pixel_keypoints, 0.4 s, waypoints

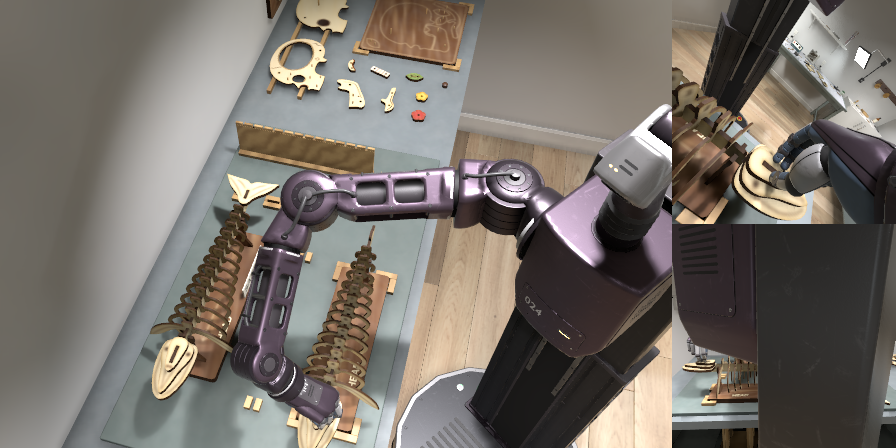R -27 324 1147, -1 58 81, 97 21 -15, 9, tips 13 28 105, 20 50 105, 5 50 105, -9 34 55, -18 33 50. Base. Camera 1289, 0 -58 -81

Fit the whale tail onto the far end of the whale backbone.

R482714459457747466510767458t500468500i500532500m500531500r500500500l500500500
